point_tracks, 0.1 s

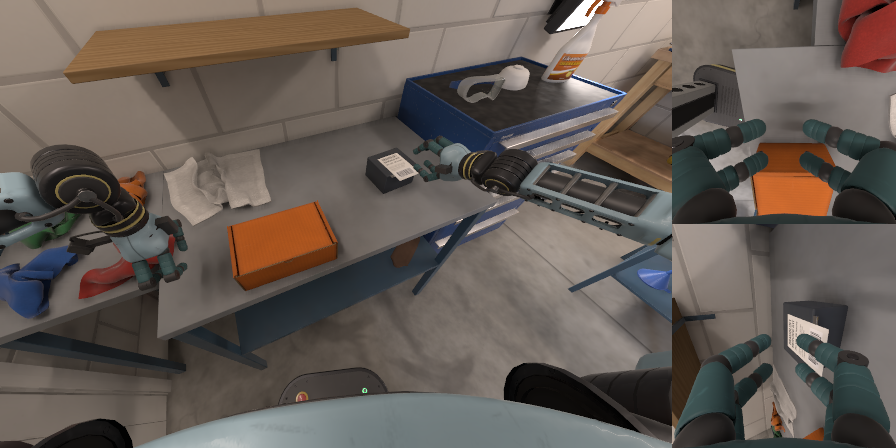R 239 -182 614, -42 -38 82, 19 85 49, 25, tips 19 -21 131, 19 21 131, -19 21 131, -19 -21 131. L -320 81 452, 0 62 79, -37 -73 57, 31, tips 19 24 109, 19 -23 109, -19 -23 109, -19 23 109. Base. Head -6 52. Camera 514, 0 -61 -79
0: (460.9, 163.7, 0.515)
1: (422.1, 148.2, 0.602)
2: (422.2, 164.7, 0.625)
3: (0.019, -0.021, 0.131)
4: (0.019, 0.021, 0.131)
5: (-0.019, 0.021, 0.131)
6: (-0.019, -0.021, 0.131)
10: (134.2, 227.1, 0.357)
11: (176.7, 252.8, 0.466)
12: (175.8, 273.8, 0.437)
13: (0.019, 0.024, 0.109)
14: (0.019, -0.023, 0.109)
15: (-0.019, -0.023, 0.109)
16: (-0.019, 0.023, 0.109)
base: (0.000, 0.000, 0.000)
head: (-0.105, 0.908)

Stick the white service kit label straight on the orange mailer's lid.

0: (461.2, 164.0, 0.514)
1: (422.3, 148.4, 0.601)
2: (422.4, 165.0, 0.624)
5: (-0.019, 0.022, 0.131)
10: (133.6, 227.8, 0.357)
11: (176.3, 253.2, 0.466)
12: (175.4, 274.3, 0.437)
13: (0.019, 0.024, 0.110)
14: (0.019, -0.024, 0.110)
16: (-0.019, 0.024, 0.109)
base: (-0.037, -0.001, 0.003)
head: (-0.104, 0.907)
